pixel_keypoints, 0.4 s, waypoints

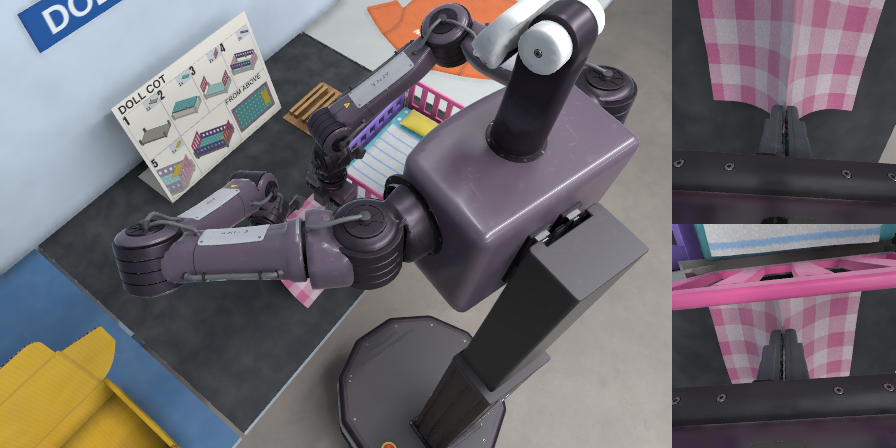R -11 -36 1329, -1 51 86, 77 55 -32, 2. L -130 87 1255, 0 51 86, 77 55 -33, 3. Base. Camera 1203, 0 -51 -86

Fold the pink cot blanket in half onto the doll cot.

R493397435489440441499450439 L432483431444533435434521438 B500500500
